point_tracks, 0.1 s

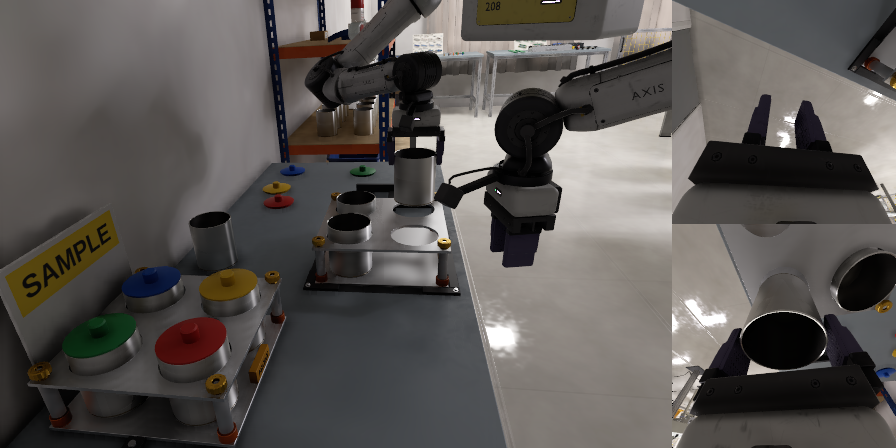R 169 -143 918, 5 90 42, -99 -1 16, 88. L 240 35 587, 5 91 42, -5 -42 91, 32. Base. Camera 471, -5 -90 -42
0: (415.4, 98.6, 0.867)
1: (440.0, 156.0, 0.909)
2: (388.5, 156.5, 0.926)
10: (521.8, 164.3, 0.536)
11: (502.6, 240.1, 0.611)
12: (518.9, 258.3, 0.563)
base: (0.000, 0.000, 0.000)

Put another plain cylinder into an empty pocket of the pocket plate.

0: (414.9, 101.6, 0.869)
1: (436.4, 158.8, 0.913)
2: (390.9, 159.2, 0.928)
10: (521.7, 164.3, 0.536)
11: (502.5, 240.1, 0.611)
12: (518.8, 258.3, 0.563)
